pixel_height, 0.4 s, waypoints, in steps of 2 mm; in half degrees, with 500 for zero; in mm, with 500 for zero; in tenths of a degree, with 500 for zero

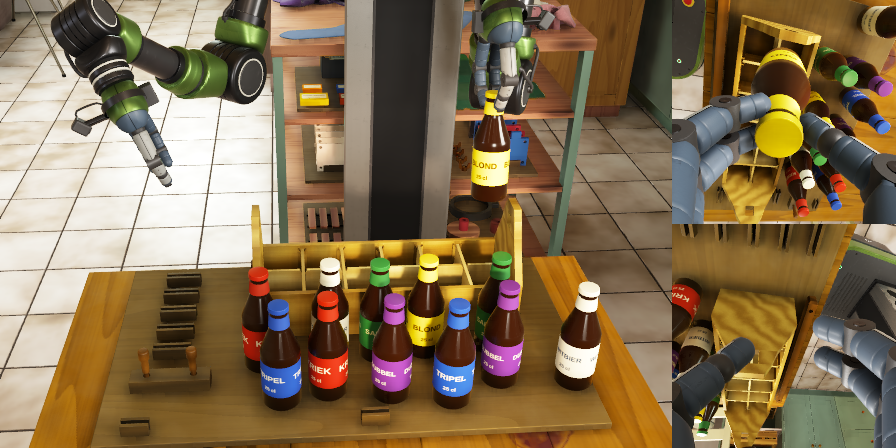R -268 575 1140, 32 94 11, -32 0 95, 39, tips 0 -28 146, 12 27 147, -12 27 147. L 242 475 1176, 1 99 -14, 19 -14 -97, 17, tips 0 16 144, 12 -17 146, -12 -18 146. Base. Camera 1599, 0 51 86, 100 0 0

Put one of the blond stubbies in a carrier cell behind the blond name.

R161168512500500500501t500500500i500500500m500500500 L488156513522495503485t500480491i500516494m500517493 B500500500
